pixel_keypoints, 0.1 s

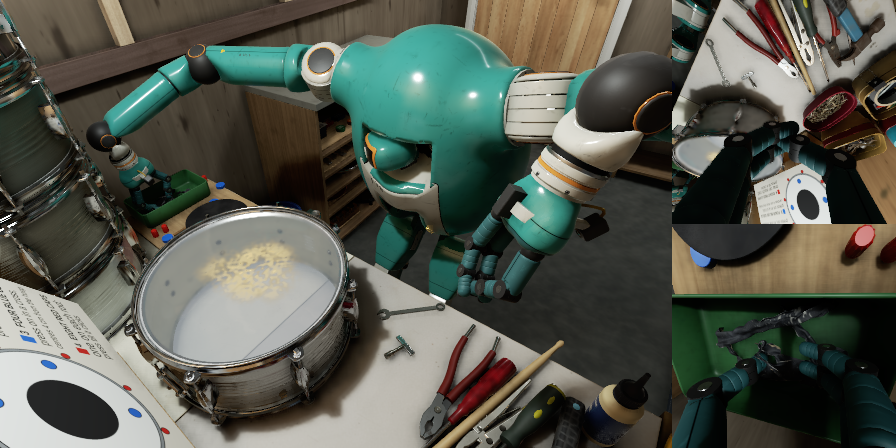R -501 -67 1071, 23 60 76, -56 72 -41, 33, tips 0 -26 145, 12 24 146, -12 24 146. L 164 76 438, -33 77 55, 2 59 -81, 0, tips 0 -1 139, 12 7 141, -12 1 145. Base. Camera 1378, -7 -77 -64

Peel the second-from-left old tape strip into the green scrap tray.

R299422502336452506319477502t500495500i500512501m500511501 L701475500639604500634586500t500508503i500487507m500493503 B500500500
